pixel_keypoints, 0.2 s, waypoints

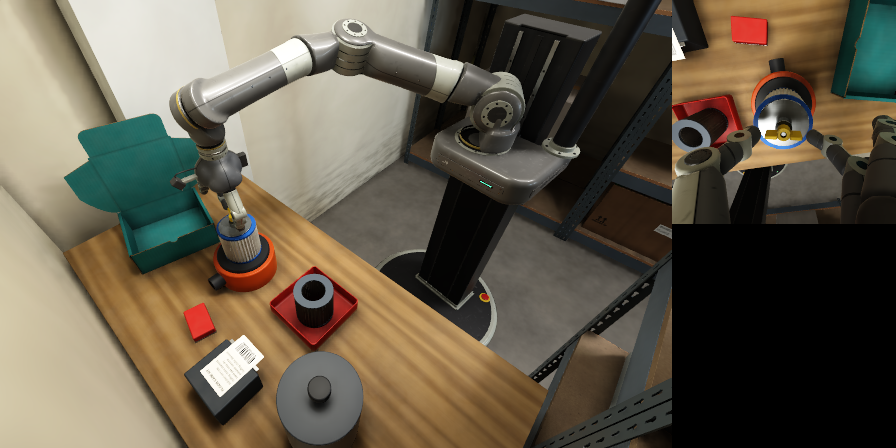R -259 -29 832, -1 69 72, -57 -60 57, 61, tips 0 -44 176, 30 116 164, 0 41 178, -30 117 163. Base. Camera 811, 1 -70 -72

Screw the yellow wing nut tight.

R387421505405493502392463507t500499500i500508493m500500500r500507494
